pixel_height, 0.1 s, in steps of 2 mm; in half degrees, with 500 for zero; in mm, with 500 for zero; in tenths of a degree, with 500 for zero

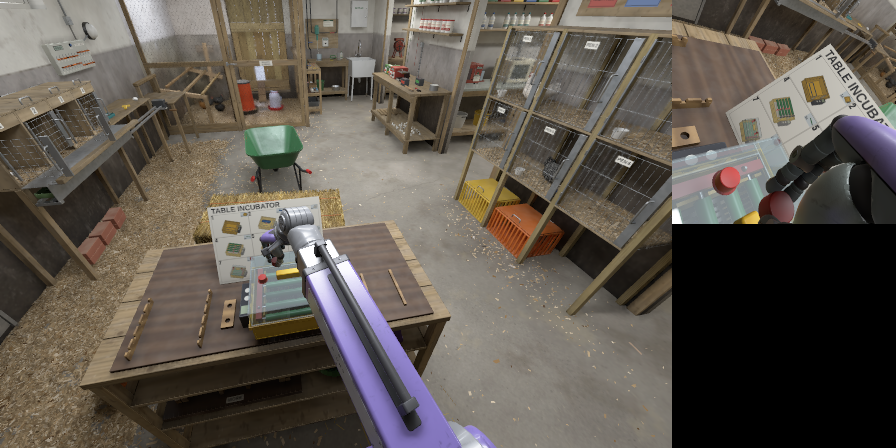R -185 587 568, -1 100 0, -72 0 70, 17, tips 16 31 122, 24 61 122, 6 64 123, -8 28 64, -17 31 56. Base. Camera 1696, 0 62 79, 100 0 0

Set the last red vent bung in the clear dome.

R291255555500495499485t501516494i499494498m500491497r500500499l500500501 B500500500
